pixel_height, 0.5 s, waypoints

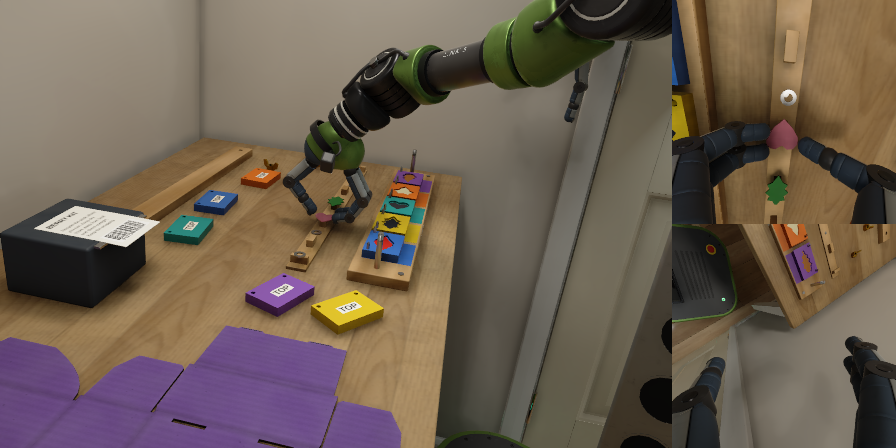R 382 166 1090, -33 91 24, -74 -41 54, 126, tips 0 -75 146, 12 74 147, -12 74 147. L 14 358 868, -6 100 2, -97 -6 22, 26, tips 0 22 129, 12 -22 131, -12 -21 131. Base. Camera 373, 4 39 92, 100 -9 0

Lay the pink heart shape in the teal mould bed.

R537089207i500500500m500500500 L323216015500500500492t500496499i500504499m500505499 B500500500
